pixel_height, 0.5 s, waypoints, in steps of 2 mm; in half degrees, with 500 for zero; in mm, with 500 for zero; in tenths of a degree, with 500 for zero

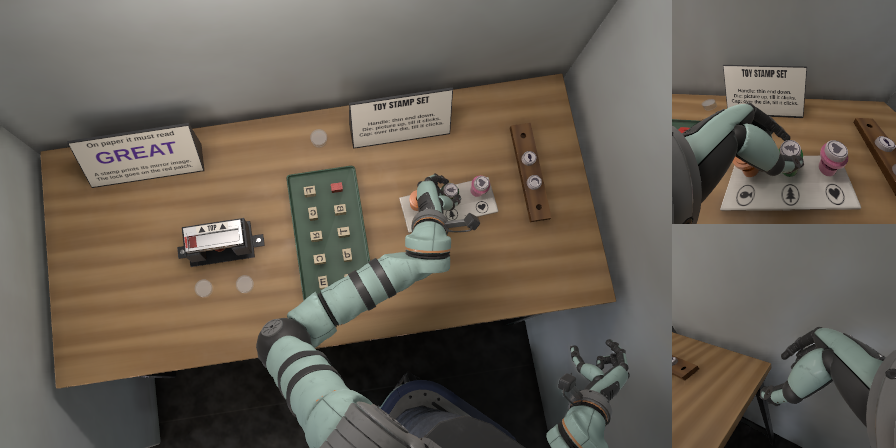R 422 1269 61, -12 71 70, 99 0 17, 32, tips 13 9 104, 12 70 106, 6 37 62. L 194 1337 363, 60 73 34, 55 -6 -84, 16, tips 13 -18 105, 13 -57 106, 6 -37 56. Base. Camera 2205, -2 98 22, 100 2 0

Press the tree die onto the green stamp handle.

R592347468500500500501t500500500i500501500m500500500 L450189437500500500505t500503500i500493500m500501504 B500500500
